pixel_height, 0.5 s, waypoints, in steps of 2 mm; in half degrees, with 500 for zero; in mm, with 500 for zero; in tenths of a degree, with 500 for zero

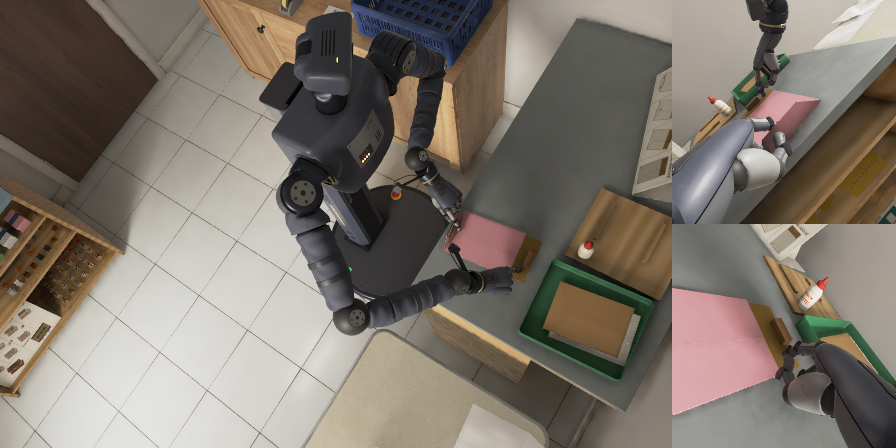R 71 1651 436, 10 99 3, 97 -11 20, 0, tips 33 78 94, 29 110 121, 5 40 64, -10 37 58, -22 38 55. L -58 1656 665, 15 97 -20, -60 25 76, 0, tips 33 -78 95, 29 -107 122, 5 -40 64, -10 -38 59, -22 -38 55. Base. Camera 2454, -23 90 37, 97 25 0

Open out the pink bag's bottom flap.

R498281399499500499500t500500500i500499500m500500501r500500500l501500500 L445213415510488509500t500500500i500498500m500500500r500500500l500500500 B500500500
